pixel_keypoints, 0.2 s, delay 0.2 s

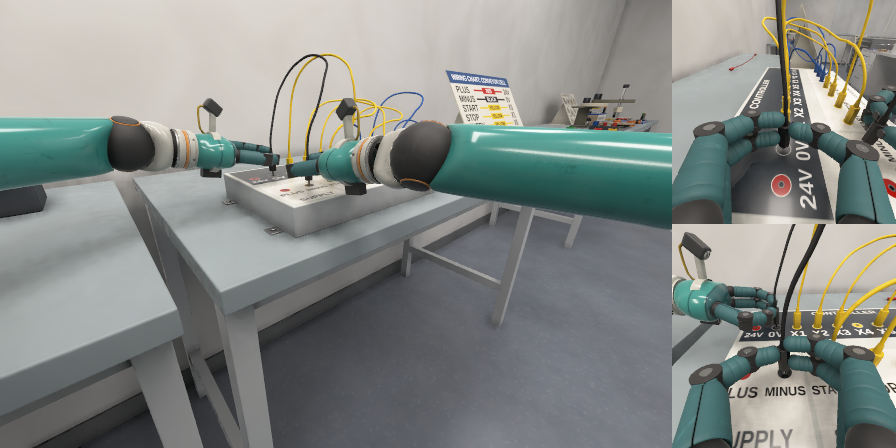R -50 -100 492, -62 -12 78, 77 -28 57, 5, tips 0 -13 130, 12 8 130, -12 11 131. L -124 -130 557, 73 -8 68, 67 29 -68, 5, tips 0 13 130, 12 -8 130, -12 -11 131. Base. Head 0 23. Camera 983, 0 -92 -39

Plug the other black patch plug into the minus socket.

R516420514466425515475421508t500519486i500486491m500483489 L376403512440411514435408507t500481486i500514491m500518489 B500500500
